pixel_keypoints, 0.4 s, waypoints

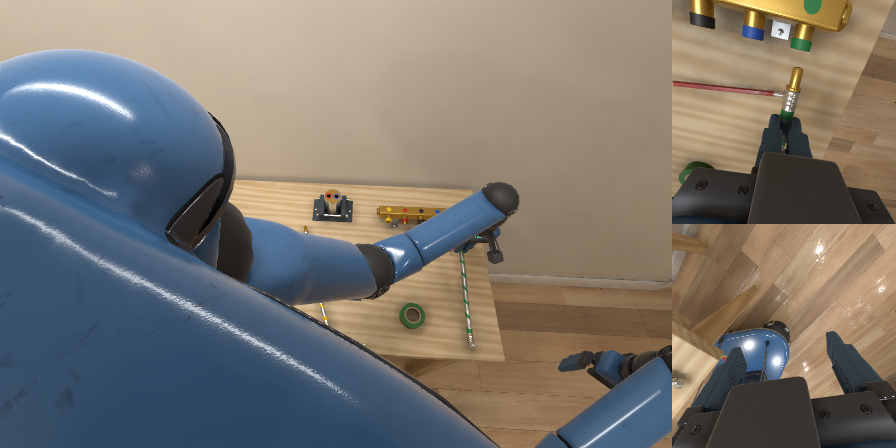R 535 335 682, 0 50 87, 75 58 -33, 94. L 331 60 858, -1 49 87, 100 3 -1, 10. Base. Head 42 60. Camera 840, 0 -50 -87

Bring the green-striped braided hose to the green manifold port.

R796728500 L637503525624534522616534522 B500500500
